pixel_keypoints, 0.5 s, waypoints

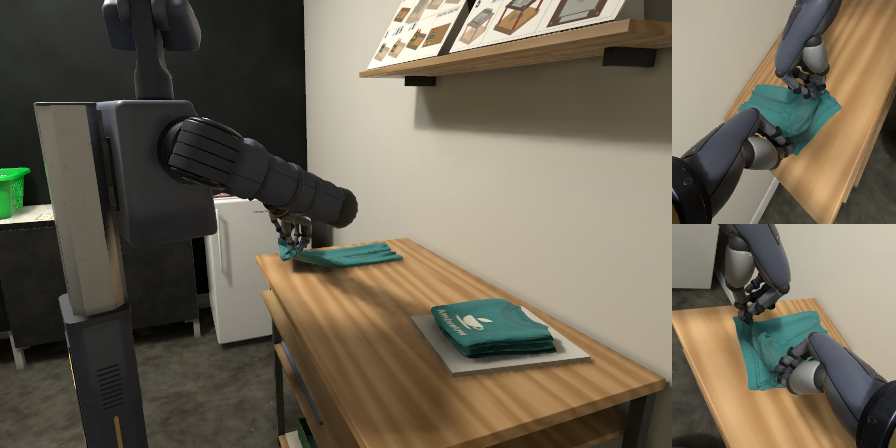R -130 71 1349, 2 96 27, 62 -22 75, 0, tips 15 41 125, 21 55 126, 5 56 126, -13 48 121, -28 50 109. L -182 34 1454, 2 97 26, -98 -3 21, 0, tips 13 -48 122, 22 -47 124, 5 -54 126, -12 -47 121, -28 -49 109. Base. Camera 1300, -1 -97 -26

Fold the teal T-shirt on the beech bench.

R456472498455528498460527498t505541476i498477489m500486493r500499500l500500500 L443458498443509498448510498t507467479i497518490m500513494r500500500l500500500 B500500501
